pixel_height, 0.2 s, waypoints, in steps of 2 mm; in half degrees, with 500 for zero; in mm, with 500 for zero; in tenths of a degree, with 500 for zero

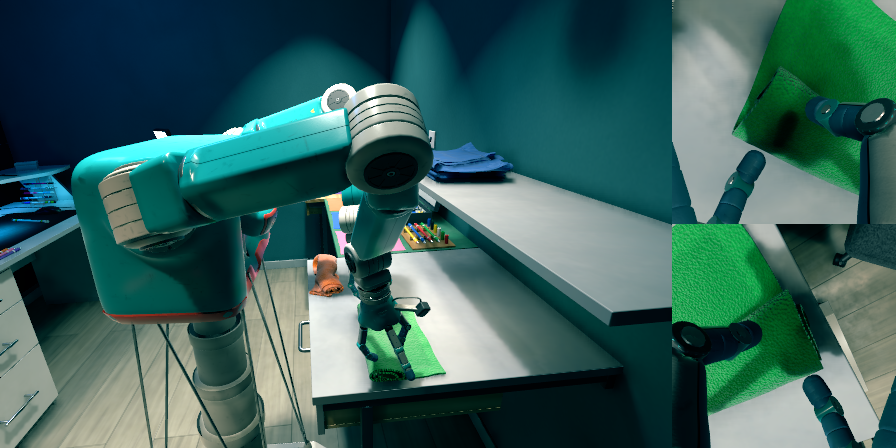R 86 479 585, 18 98 0, -93 17 -34, 42, tips 0 -27 123, 96 0 109, 0 28 123, -96 0 108. L 77 478 800, 17 98 2, 96 -17 -21, 41, tips 0 27 123, 96 0 108, 0 -27 123, -96 0 108. Base. Camera 1298, -1 33 94, 100 3 0

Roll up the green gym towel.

R373349409502500485499t500500501i499500500m500500500r500500500 L361294409501500486499t500500500i499500500m500500500r500500500
